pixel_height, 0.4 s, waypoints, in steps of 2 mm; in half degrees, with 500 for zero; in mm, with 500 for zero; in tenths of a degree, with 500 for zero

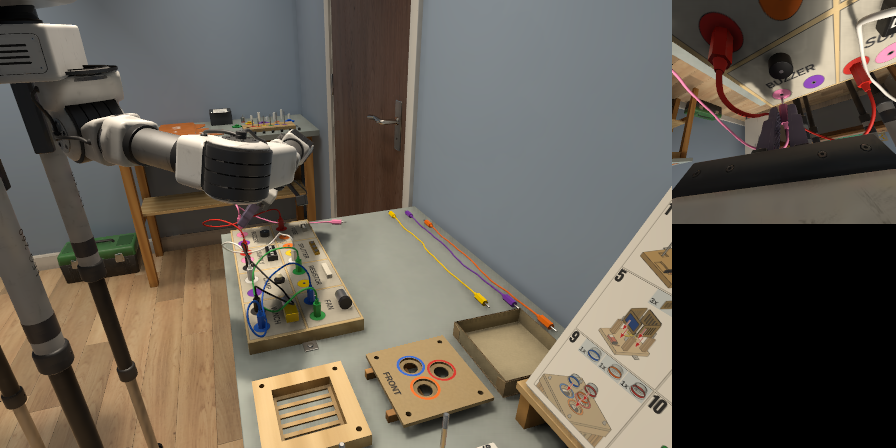R -236 421 930, -62 79 -2, 3 0 -100, 12. Base. Camera 1285, -1 43 90, 100 3 0

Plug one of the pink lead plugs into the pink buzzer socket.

R243223427500500500488
